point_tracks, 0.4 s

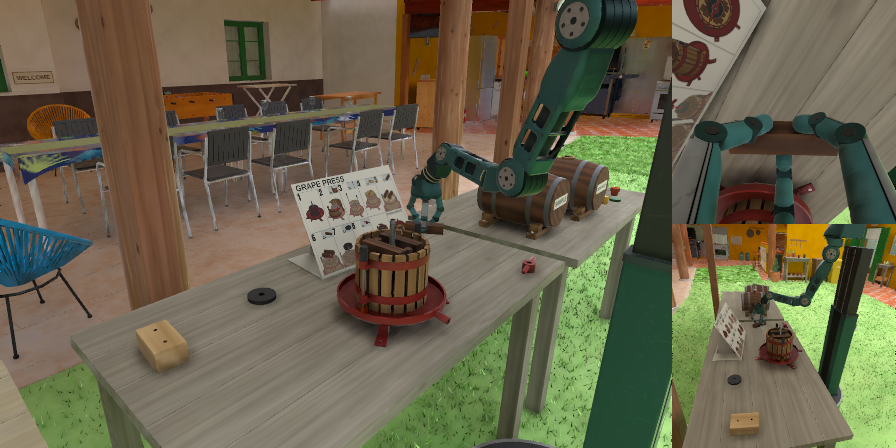R 277 -2 1421, 3 91 42, 73 27 -63, 32, tips 0 -23 152, 17 10 152, -27 15 153. Base. Camera 619, -1 -94 -34
0: (425.6, 186.2, 1.371)
1: (416.6, 220.1, 1.438)
2: (430.9, 224.6, 1.405)
3: (0.000, -0.023, 0.152)
4: (0.017, 0.010, 0.152)
5: (-0.027, 0.015, 0.153)
base: (0.000, 0.000, 0.000)

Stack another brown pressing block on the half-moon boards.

0: (425.5, 186.2, 1.374)
1: (418.5, 220.7, 1.436)
2: (428.8, 223.8, 1.413)
3: (0.000, -0.021, 0.151)
4: (0.014, 0.008, 0.150)
5: (-0.020, 0.012, 0.151)
base: (-0.011, 0.000, 0.020)
